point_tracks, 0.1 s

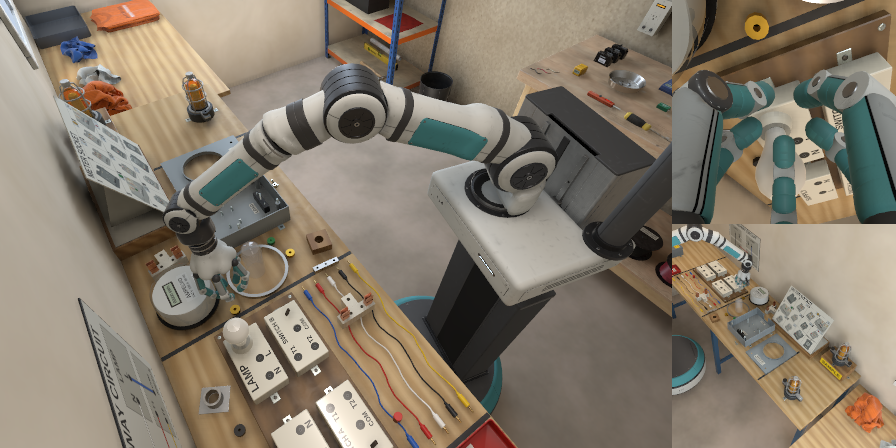R -261 156 969, 18 72 68, 76 34 -56, 34, tips 0 -25 147, 24 -8 146, 15 21 146, -15 20 147, -24 -8 147. Base. Camera 1889, 0 -62 -78
0: (209.4, 254.1, 0.888)
1: (222.1, 281.9, 0.984)
2: (235.4, 291.2, 0.954)
3: (0.000, -0.025, 0.147)
4: (0.024, -0.008, 0.146)
5: (0.015, 0.021, 0.146)
6: (-0.015, 0.020, 0.147)
7: (-0.024, -0.008, 0.147)
base: (0.000, 0.000, 0.000)

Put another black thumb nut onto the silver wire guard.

0: (205.3, 249.8, 0.856)
1: (218.7, 278.9, 0.953)
2: (232.5, 288.5, 0.922)
4: (0.025, -0.008, 0.147)
